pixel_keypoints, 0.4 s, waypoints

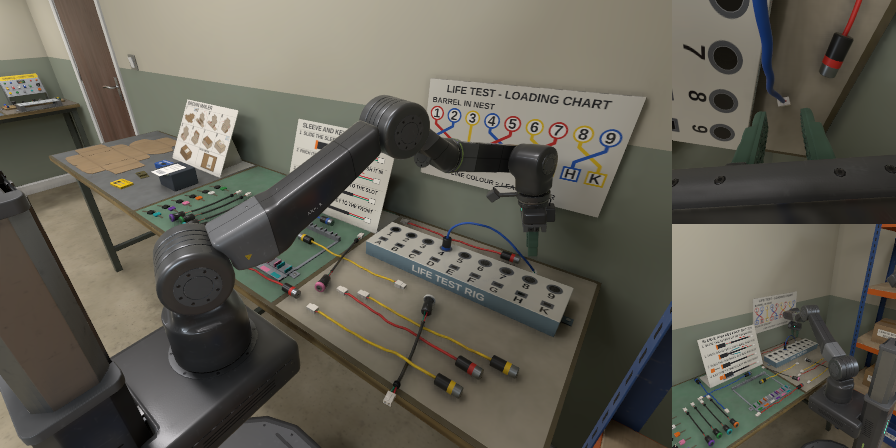R 492 57 887, 21 88 43, 36 -47 80, 32. Base. Camera 605, -2 -86 -51

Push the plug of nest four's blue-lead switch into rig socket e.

R702493517702564515698548517 B500500500
